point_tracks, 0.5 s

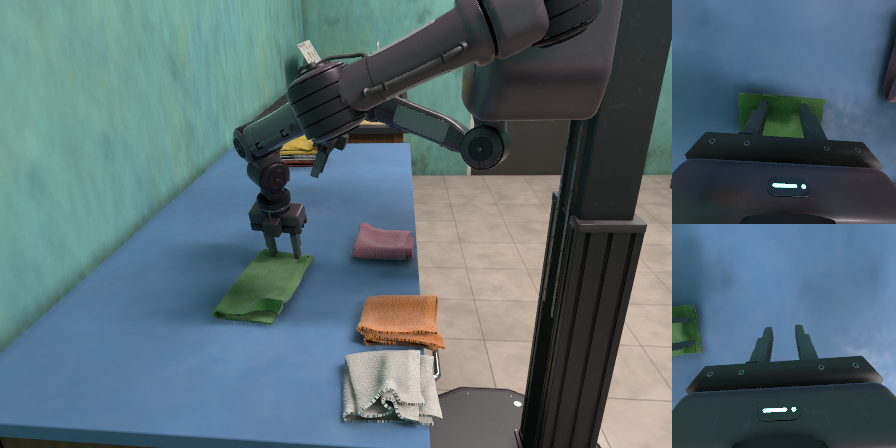R -47 -139 1276, -32 83 46, 24 -40 88, 32. L -113 61 1109, 10 79 61, 96 7 -25, 46. Base. Camera 1285, -4 -91 -41
0: (331.6, 126.0, 1.221)
1: (314.0, 172.0, 1.254)
2: (319.5, 165.9, 1.299)
10: (274.9, 207.1, 1.036)
11: (298.2, 251.8, 1.101)
12: (270.6, 249.3, 1.117)
base: (0.000, 0.000, 0.000)

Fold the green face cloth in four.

0: (331.6, 126.0, 1.220)
1: (313.9, 172.1, 1.253)
2: (319.5, 165.9, 1.299)
10: (275.0, 208.2, 1.036)
11: (298.2, 252.9, 1.101)
12: (270.6, 250.4, 1.117)
